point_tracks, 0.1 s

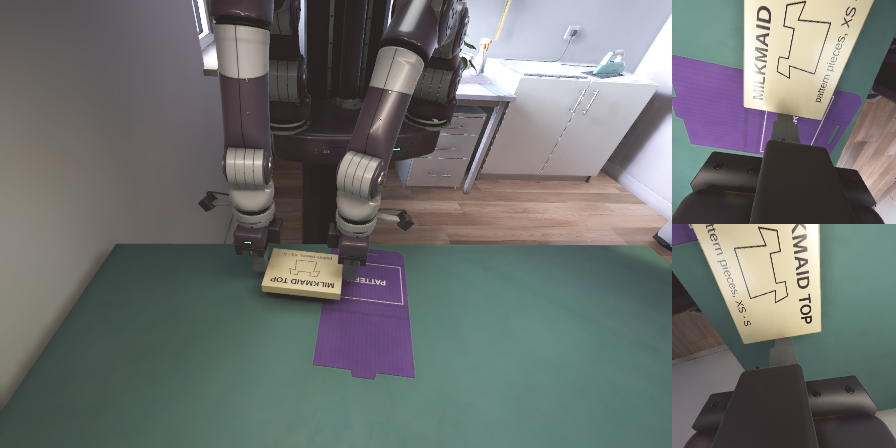R -150 81 620, -8 76 65, -8 64 -76, 0. L 27 97 620, -5 77 64, 8 -64 77, 0. Base. Camera 516, 6 -76 -64
0: (254.1, 217.1, 0.542)
1: (260.8, 260.1, 0.627)
2: (258.2, 267.5, 0.612)
10: (354.1, 226.1, 0.543)
11: (348.7, 268.2, 0.627)
12: (348.3, 275.8, 0.612)
base: (0.000, 0.000, 0.000)

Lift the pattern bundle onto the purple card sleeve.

0: (285.6, 215.0, 0.549)
1: (288.7, 257.9, 0.634)
2: (286.7, 265.2, 0.618)
10: (381.2, 224.3, 0.547)
11: (371.7, 266.5, 0.631)
12: (371.8, 274.1, 0.615)
